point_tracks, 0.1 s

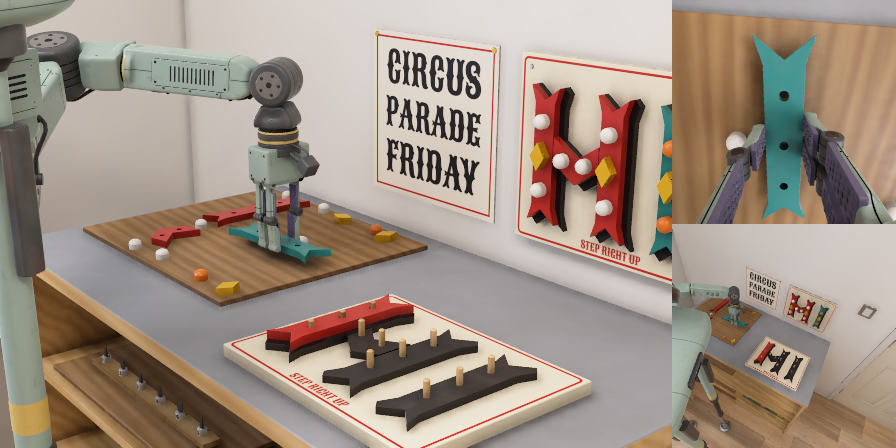R -86 17 1664, 2 95 30, -75 21 -62, 35. Base. Camera 556, -1 -95 -30
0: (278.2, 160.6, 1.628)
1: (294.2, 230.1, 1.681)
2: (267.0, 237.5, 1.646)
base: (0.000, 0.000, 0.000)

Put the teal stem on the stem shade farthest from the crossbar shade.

0: (282.7, 141.4, 1.598)
1: (296.1, 213.3, 1.649)
2: (273.5, 219.5, 1.619)
